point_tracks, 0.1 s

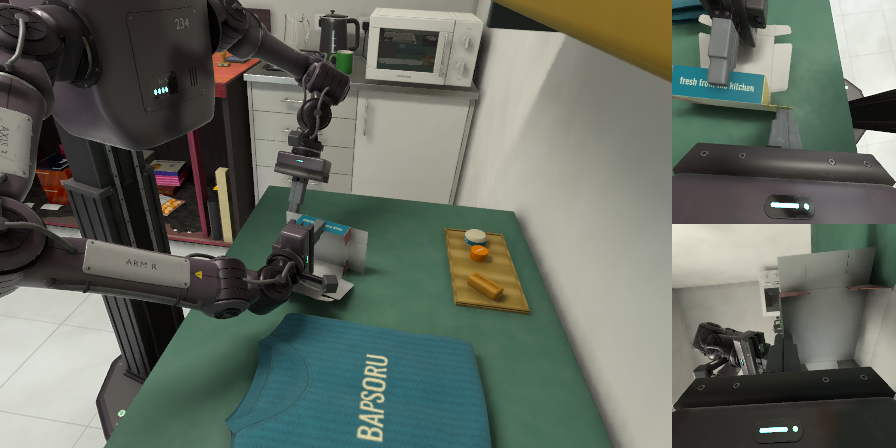R -34 6 846, 38 -49 78, -4 84 54, 0. L -92 -29 910, -21 97 7, -93 -22 29, 0. Base. Camera 568, 4 -84 -53
0: (290.5, 259.0, 0.752)
1: (318.2, 221.9, 0.841)
2: (318.0, 230.1, 0.852)
10: (304.5, 155.4, 0.902)
11: (288.9, 208.6, 0.913)
12: (297.2, 210.6, 0.907)
base: (0.000, 0.000, 0.000)

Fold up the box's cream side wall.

0: (290.6, 259.5, 0.752)
1: (318.3, 222.3, 0.841)
2: (318.1, 230.6, 0.852)
10: (300.4, 158.7, 0.883)
11: (285.9, 213.6, 0.892)
12: (294.6, 215.4, 0.887)
